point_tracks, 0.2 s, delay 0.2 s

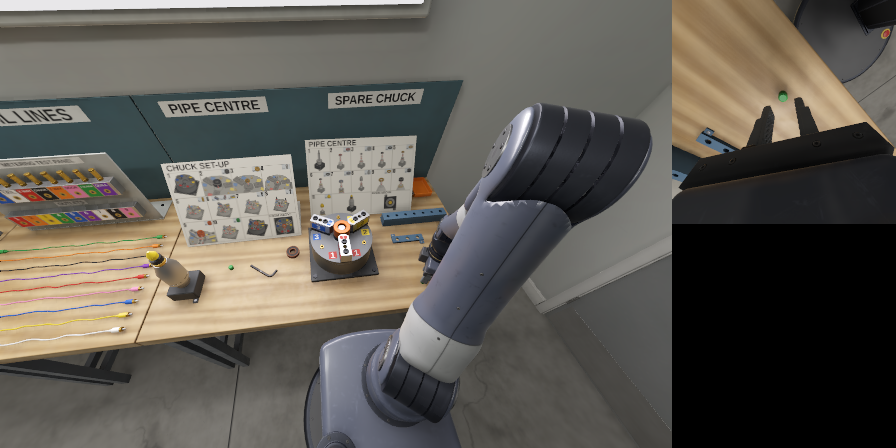R 285 161 712, -1 64 76, -40 70 -59, 32. Base. Head -5 50. Camera 699, 0 -64 -77
0: (438.6, 253.0, 0.620)
1: (426.1, 266.8, 0.727)
2: (423.5, 280.5, 0.696)
base: (0.000, 0.000, 0.000)
head: (-0.088, 0.874)

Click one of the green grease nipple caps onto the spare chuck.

0: (438.9, 254.2, 0.622)
1: (426.6, 267.8, 0.729)
2: (424.0, 281.4, 0.698)
